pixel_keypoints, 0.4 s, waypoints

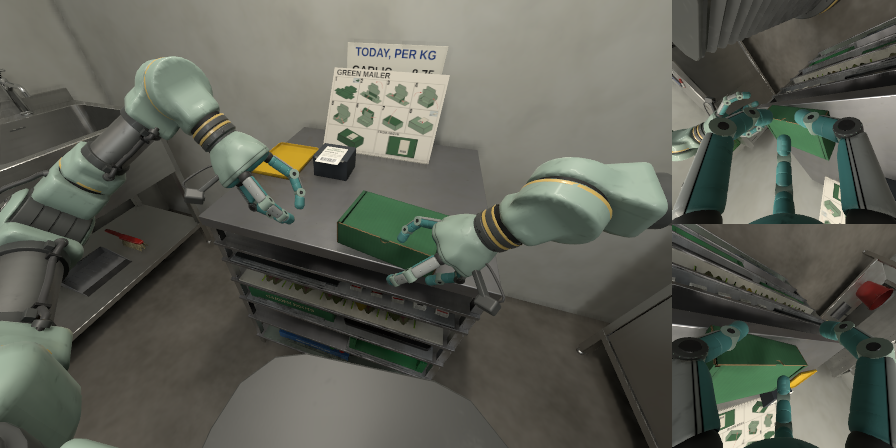R 136 75 456, -48 42 77, -81 -55 -20, 90, tips 0 -53 146, 46 27 146, -47 26 146. L -84 -22 440, 61 71 35, -72 32 61, 30, tips 0 23 147, 20 -12 146, -20 -11 146. Base. Head 11 41. Camera 1302, 0 -75 -66

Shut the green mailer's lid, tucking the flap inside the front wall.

R607521550581574550535527557t500499500i500500500m500500500 L402398502443488505461471498t500500500i500500500m500500500 B500500500
